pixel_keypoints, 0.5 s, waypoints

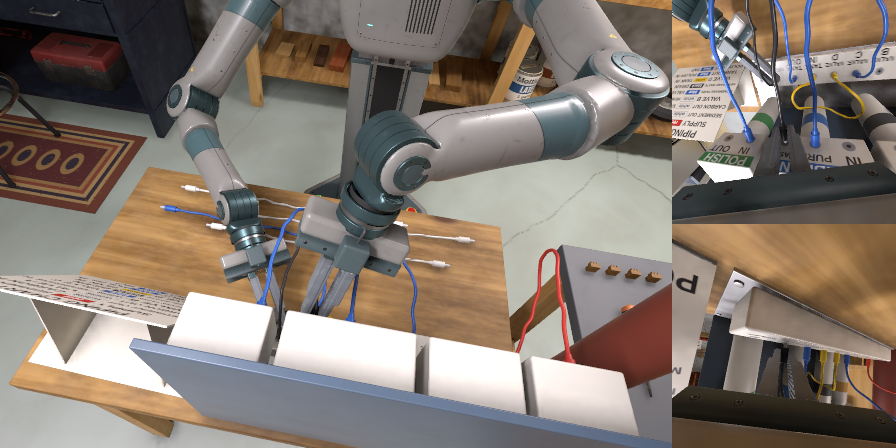R -108 199 744, 36 90 -23, 91 -29 28, 14. L -30 122 551, -36 76 55, 93 32 16, 13. Base. Camera 800, 6 -59 -80

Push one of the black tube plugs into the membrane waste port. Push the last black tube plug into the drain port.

R424575519438663530448658524 L507553482482650476468644480
